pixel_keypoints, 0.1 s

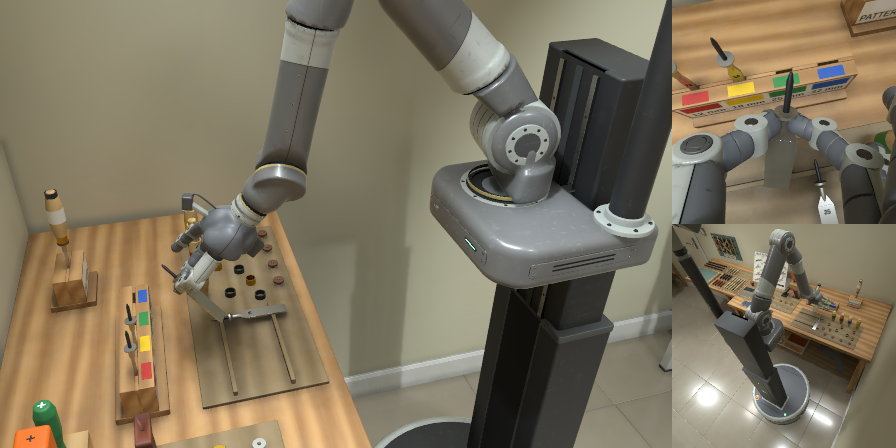R -277 102 1158, -67 67 33, -5 -48 88, 2, tips 0 -13 174, 30 96 176, 0 12 176, -30 95 176. Base. Camera 1721, 1 -84 -54

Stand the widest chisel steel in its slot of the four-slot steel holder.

R387511508339572502341565498t500533480i500500500m500452466r500500500 B500500500
